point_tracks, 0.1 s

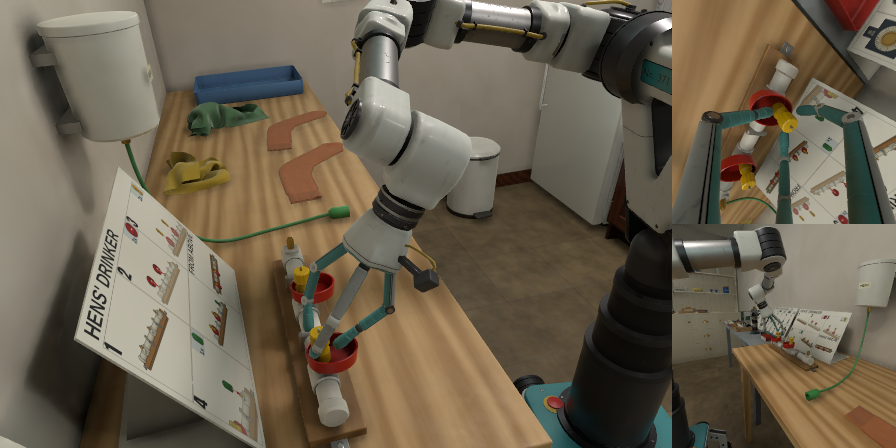R -19 158 663, -43 82 38, -88 -28 -39, 40, tips 0 -25 198, 25 14 199, -22 14 199. Base. Camera 587, -6 -85 -53
0: (360.6, 269.6, 0.617)
1: (340.3, 341.7, 0.675)
2: (301.3, 333.5, 0.651)
3: (0.000, -0.025, 0.198)
4: (0.025, 0.014, 0.199)
5: (-0.022, 0.014, 0.199)
base: (0.000, 0.000, 0.000)

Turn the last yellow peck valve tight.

0: (333.5, 264.1, 0.602)
1: (338.8, 332.5, 0.673)
2: (297.5, 340.3, 0.645)
3: (0.000, -0.027, 0.199)
4: (0.024, 0.014, 0.199)
5: (-0.024, 0.014, 0.199)
